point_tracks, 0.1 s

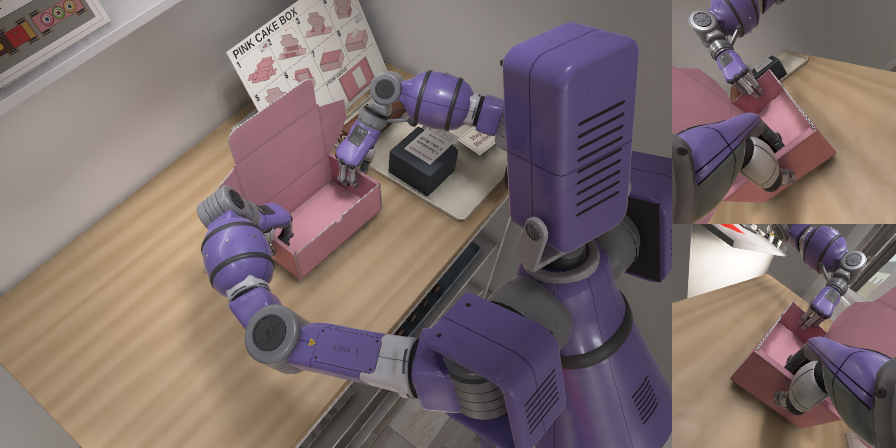R 47 -100 1458, 0 62 79, -70 56 -44, 5, tips 16 37 124, 23 57 124, 6 57 124, -11 44 56. L -125 48 1362, 0 64 77, -70 55 -46, 5, tips 15 -34 125, 23 -54 124, 7 -54 124, -10 -43 55. Base. Camera 1178, -2 -60 -80
0: (357.2, 140.9, 1.364)
1: (359.4, 176.0, 1.464)
2: (351.9, 181.8, 1.453)
3: (0.016, 0.037, 0.124)
4: (0.023, 0.057, 0.124)
5: (0.006, 0.057, 0.124)
6: (-0.011, 0.044, 0.056)
10: (272.1, 208.8, 1.269)
11: (271.8, 249.2, 1.356)
12: (280.4, 242.6, 1.368)
13: (0.015, -0.034, 0.125)
14: (0.023, -0.054, 0.124)
15: (0.007, -0.054, 0.124)
16: (-0.010, -0.043, 0.055)
base: (0.000, 0.000, 0.000)

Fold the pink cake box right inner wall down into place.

0: (356.5, 141.5, 1.363)
1: (358.1, 177.1, 1.462)
2: (352.1, 181.8, 1.453)
3: (0.017, 0.052, 0.118)
4: (0.022, 0.051, 0.123)
5: (0.006, 0.051, 0.121)
10: (271.5, 209.3, 1.268)
11: (272.2, 249.0, 1.357)
12: (279.3, 243.5, 1.366)
13: (0.017, -0.054, 0.118)
14: (0.022, -0.049, 0.123)
15: (0.006, -0.047, 0.120)
16: (-0.010, -0.043, 0.056)
